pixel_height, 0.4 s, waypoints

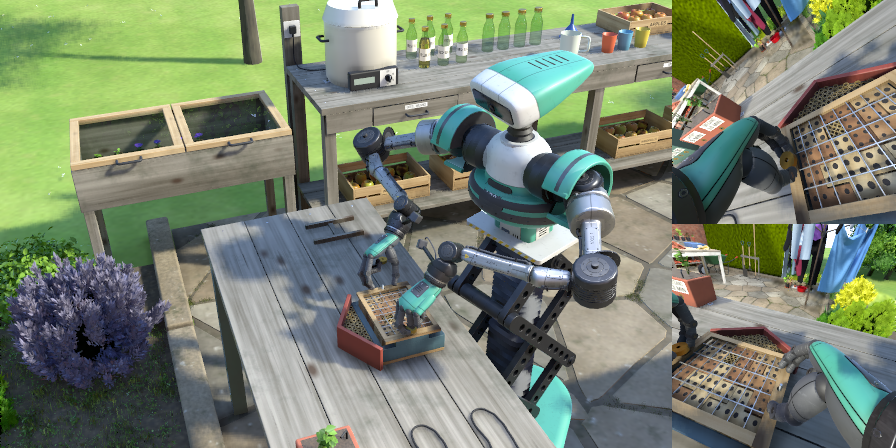R 84 1167 1605, 9 86 -50, -95 -8 -30, 52, tips 16 13 124, 24 80 125, 6 80 125, -10 40 66, -21 39 60. L 146 1163 1413, 1 100 0, 88 -1 48, 20, tips 16 -28 124, 24 -62 125, 6 -63 125, -10 -40 61, -21 -40 56. Base. Camera 1263, -2 52 86, 100 4 0

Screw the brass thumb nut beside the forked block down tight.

R381284091500500501501t494498500i500500500m500500501r500501500l500500501 L410326101500591502486t500488497i499507498m500505498r500499496l500499497 B500500500
